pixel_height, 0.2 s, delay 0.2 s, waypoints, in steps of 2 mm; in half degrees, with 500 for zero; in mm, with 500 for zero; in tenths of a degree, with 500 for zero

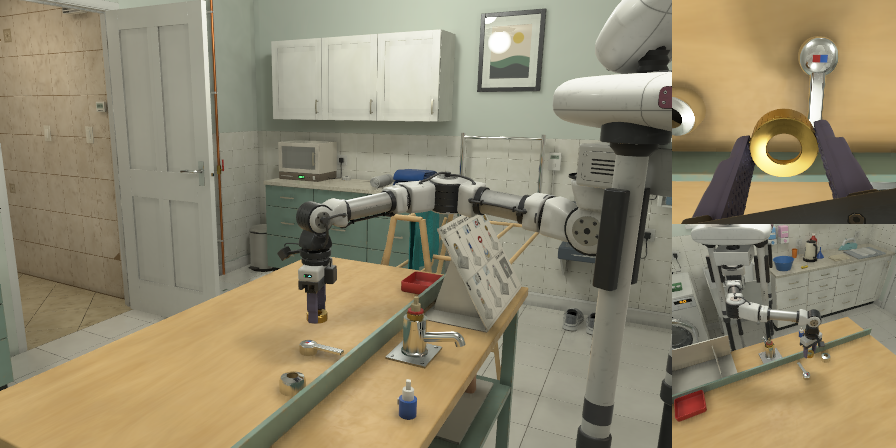R -44 463 1169, 1 100 0, 28 0 96, 47. Base. Camera 1407, 0 21 98, 100 0 0

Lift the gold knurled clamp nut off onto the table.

R282334448500516501491 B500500500
